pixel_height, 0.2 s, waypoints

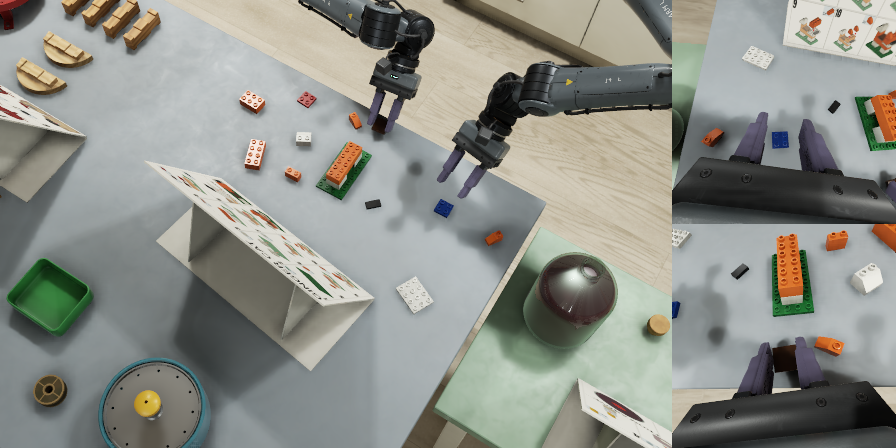R 104 1452 981, -30 73 -61, -90 0 44, 31. L 239 1376 785, -48 71 -52, -73 0 68, 42. Camera 1484, 0 89 45, 100 0 0

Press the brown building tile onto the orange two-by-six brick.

R375119066500503500490 L453183107
